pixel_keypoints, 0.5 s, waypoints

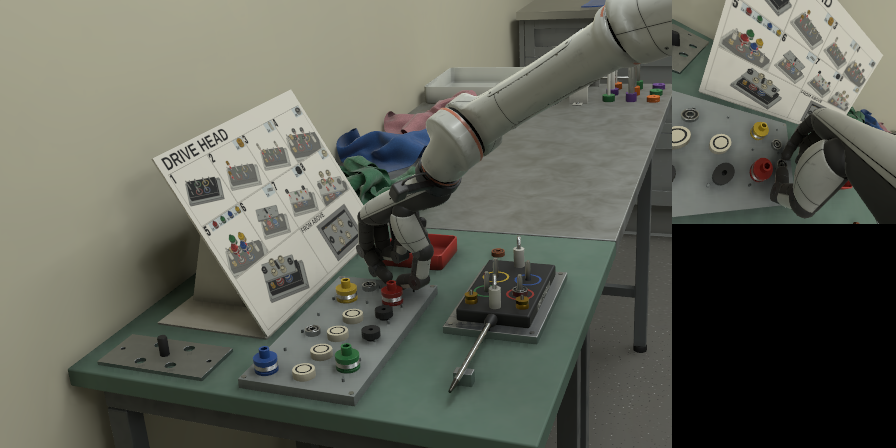R 92 94 1383, 9 93 35, -65 -21 73, 4, tips 24 46 155, 26 82 157, 9 62 98, -14 57 88, -30 57 79. Base. Camera 599, -9 -93 -35

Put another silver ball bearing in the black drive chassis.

R583453473593568475583564473t501505498i501496498m500501492r500501494l499502494 B500500500
